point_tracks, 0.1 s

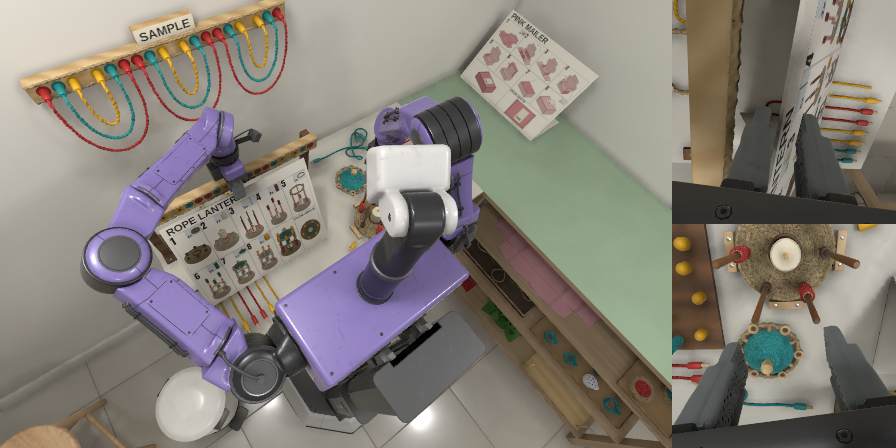R 121 -148 1075, -9 44 89, -70 61 -37, 61. L -257 -88 938, -1 55 84, 57 69 -44, 22. Base. Camera 1096, 9 -44 -89
0: (384.2, 148.1, 0.968)
1: (384.4, 166.0, 1.090)
2: (366.5, 181.0, 1.060)
10: (224.8, 156.8, 0.838)
11: (239.9, 194.4, 0.929)
12: (232.6, 184.0, 0.948)
base: (0.000, 0.000, 0.000)

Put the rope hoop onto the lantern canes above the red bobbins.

0: (384.3, 148.1, 0.968)
1: (384.5, 166.0, 1.090)
2: (366.5, 181.1, 1.060)
10: (224.8, 157.9, 0.850)
11: (241.3, 196.8, 0.935)
12: (234.9, 188.0, 0.955)
base: (0.000, 0.000, -0.001)
